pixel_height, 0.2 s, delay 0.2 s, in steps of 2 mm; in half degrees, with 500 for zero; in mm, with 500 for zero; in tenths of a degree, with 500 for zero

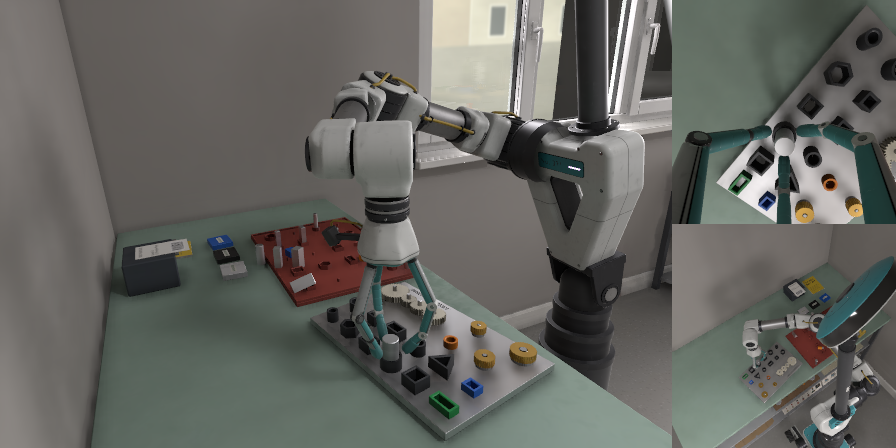R 59 405 574, 0 100 0, 73 0 68, 37, tips 0 -24 200, 21 12 200, -21 13 199. Base. Camera 1301, -2 34 94, 100 5 0

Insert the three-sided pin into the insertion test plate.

R374308468500500500524t500486500i512507500m488506500 B500500500
